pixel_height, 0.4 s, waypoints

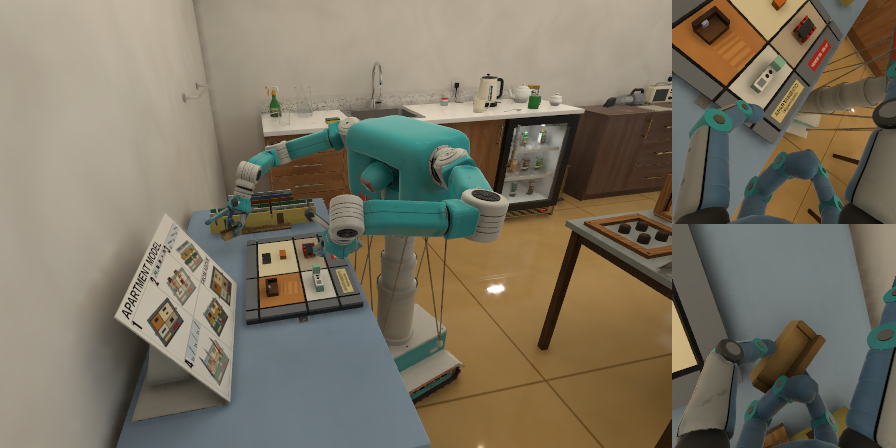R -378 606 1140, -31 87 -39, -70 7 72, 24, tips 0 -19 123, 100 0 105, 0 18 123, 17 0 79. L -11 482 786, -11 76 64, -15 -65 75, 72, tips 0 102 102, 33 0 123, 0 17 79, -33 0 123. Base. Camera 681, -1 46 89, 100 2 0

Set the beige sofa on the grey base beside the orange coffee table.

R245236075494449495485t500504499i500500500m500494498r500500500 L336251199500500500499t500500500i500500500m500500500r500500500
